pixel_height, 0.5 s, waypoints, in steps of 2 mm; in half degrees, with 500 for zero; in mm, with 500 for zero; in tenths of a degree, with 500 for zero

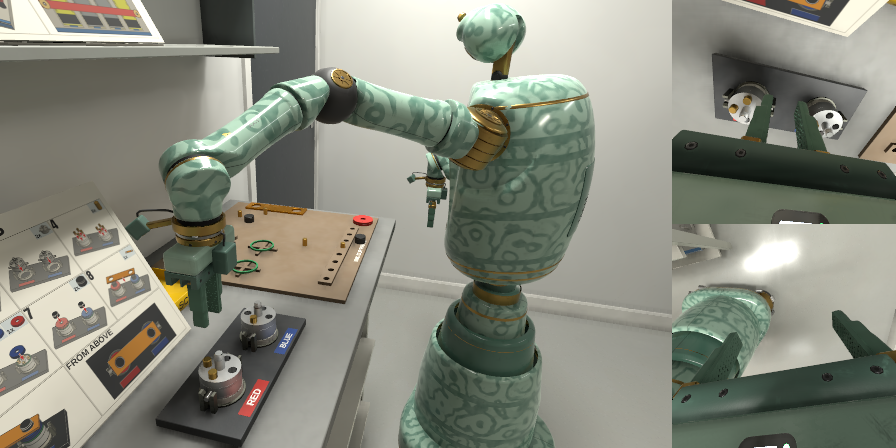R 357 564 1418, 0 100 1, 22 -1 97, 110. L -179 370 530, -1 100 1, 24 0 97, 28. Base. Camera 1331, 1 39 92, 100 -3 0

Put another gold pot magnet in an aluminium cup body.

R430217384500500500500 L221248481501501506500 B500500500
